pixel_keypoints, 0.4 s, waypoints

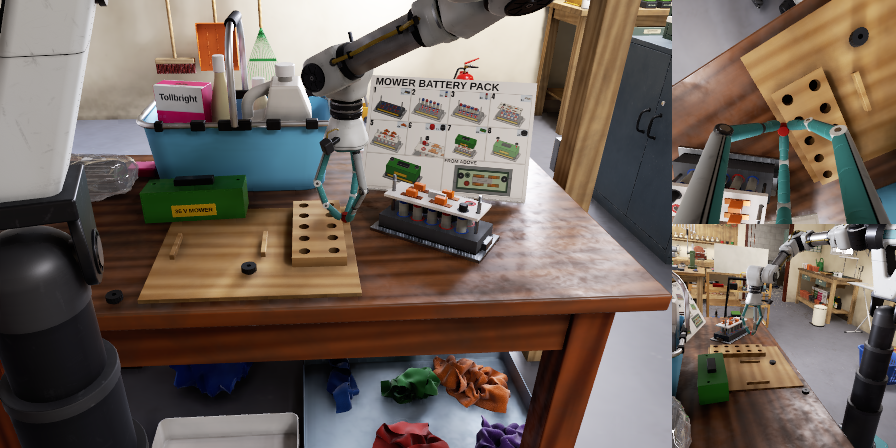R 18 -20 1084, 0 88 47, -57 -39 72, 12, tips 0 -13 199, 10 6 199, -12 7 199. Base. Camera 596, 0 -88 -47

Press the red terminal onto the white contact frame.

R598360521597447524589442516t500514495i484490492m518489492 B500500500
